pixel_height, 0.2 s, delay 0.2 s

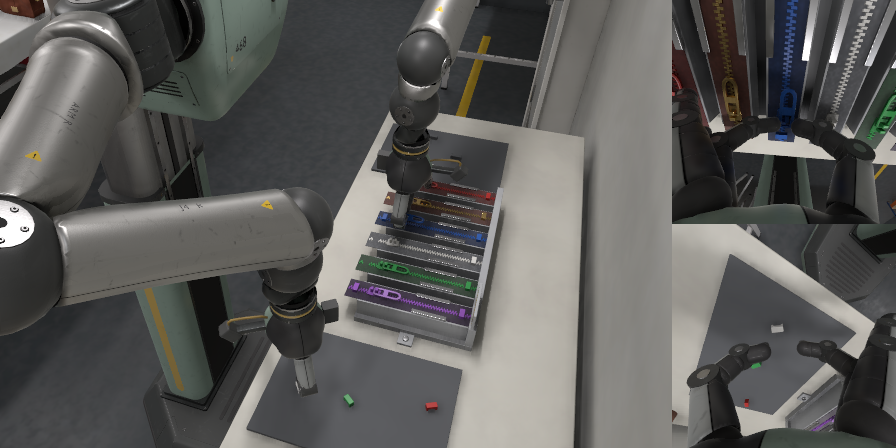R -54 714 478, 0 100 4, -28 -4 96, 26, tips 0 -23 129, 23 99 132, 0 21 131, -23 102 129. L 121 697 788, 1 100 4, -32 4 -95, 10, tips 0 17 129, 23 -94 137, 0 -11 131, -23 -91 137. Base. Camera 761, 0 67 74, 100 0 0

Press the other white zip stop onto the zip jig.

R295381028499498500500t500500500i500503497m500500500r500500500 L404215064500500500490t500497499i500500500m500503498r500500500 B500500500
